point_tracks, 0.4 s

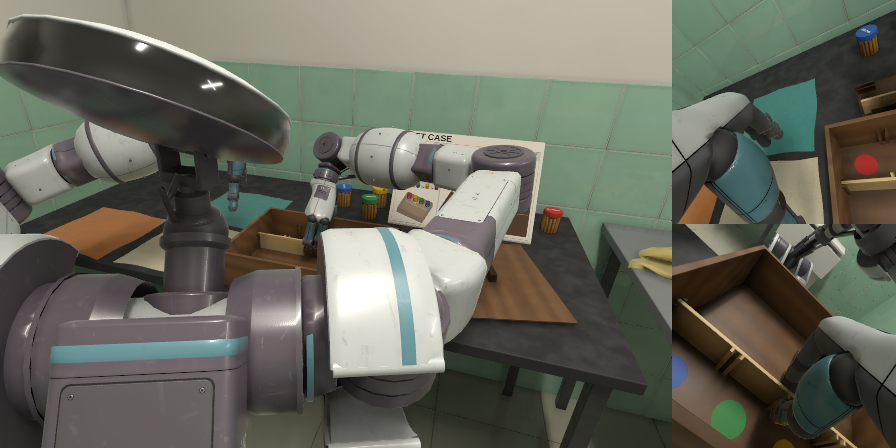R -50 58 1064, -17 89 43, -22 39 -89, 4, tips 22 44 153, 27 69 155, 6 68 154. L -254 -77 1046, -3 90 43, 9 43 -90, 119, tips 22 14 152, 30 -130 154, 6 -130 154. Base. Camera 1334, 3 -90 -43
0: (323.0, 203.4, 1.013)
1: (316.8, 243.4, 1.075)
2: (314.4, 247.4, 1.054)
3: (0.022, 0.044, 0.153)
4: (0.027, 0.069, 0.155)
5: (0.006, 0.068, 0.154)
10: (231.5, 146.4, 0.994)
11: (231.7, 203.3, 0.984)
12: (238.7, 183.3, 1.108)
13: (0.022, 0.014, 0.152)
14: (0.030, -0.130, 0.154)
15: (0.006, -0.130, 0.154)
base: (0.000, 0.000, 0.000)

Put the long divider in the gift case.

0: (323.0, 202.6, 1.012)
1: (316.7, 243.0, 1.072)
2: (314.6, 246.4, 1.054)
3: (0.026, 0.080, 0.137)
4: (0.029, 0.045, 0.144)
5: (0.007, 0.056, 0.148)
10: (231.5, 146.3, 0.994)
11: (231.7, 203.2, 0.983)
12: (238.6, 183.2, 1.108)
